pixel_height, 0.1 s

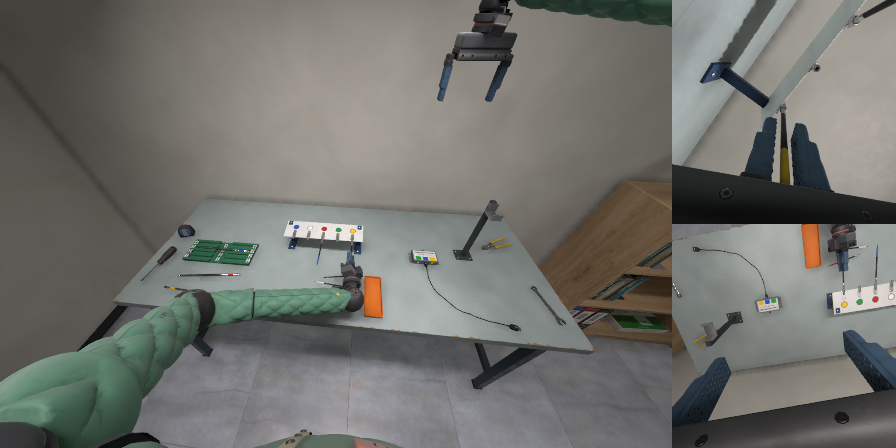R 326 138 636, 0 100 0, -100 0 4, 110. L 62 761 632, 3 5 100, -42 -91 5, 16. Camera 880, 0 67 74, 100 0 0

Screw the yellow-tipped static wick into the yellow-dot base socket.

R465095741500500500500 L350256118495500440500
